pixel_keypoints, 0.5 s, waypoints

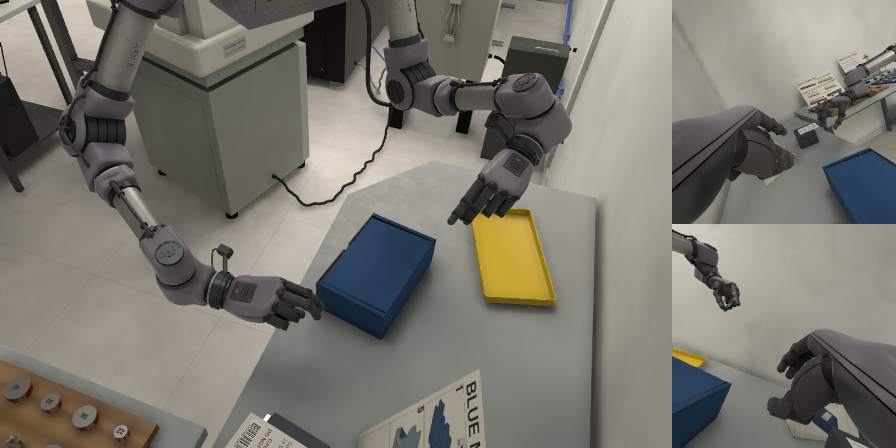R -50 152 893, 75 49 44, 61 -25 -75, 36, tips 15 21 124, 23 73 126, 5 72 125, -11 40 66, -27 37 60. L 230 -17 917, -47 77 43, 42 -24 88, 13, tips 17 -47 123, 25 -100 126, 5 -49 125, -12 -41 60, -27 -38 55. Base. Camera 1695, 1 -70 -71

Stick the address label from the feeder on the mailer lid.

R357692486400767452414767453t500500500i500500500m500499500r500500500l500500500 L668402500628482503625489497t499500501i501498500m500501500r500500500l500500500 B500500500
